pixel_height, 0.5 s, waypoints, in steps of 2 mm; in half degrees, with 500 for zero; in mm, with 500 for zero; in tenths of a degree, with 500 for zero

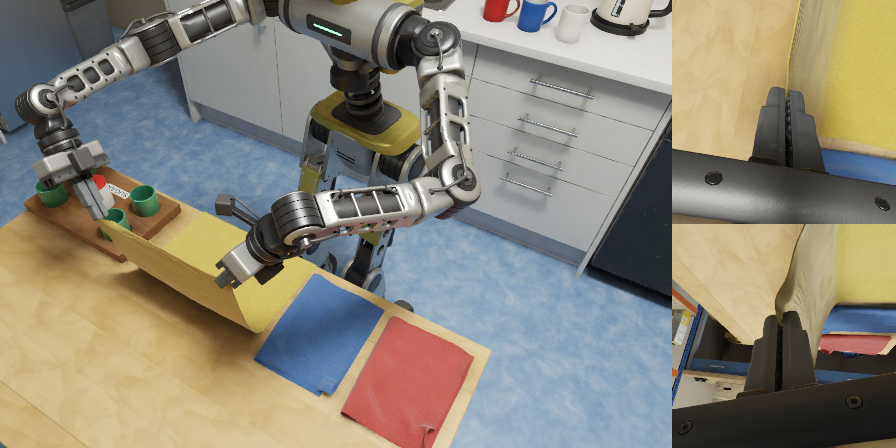R -429 674 668, 38 79 -48, 49 27 83, 2. L -175 674 518, -61 79 10, 49 27 83, 2. Base. Camera 1691, 1 72 69, 100 -1 0

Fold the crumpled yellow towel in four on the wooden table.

R097213507500501500498 L224279507500500500498 B501500500
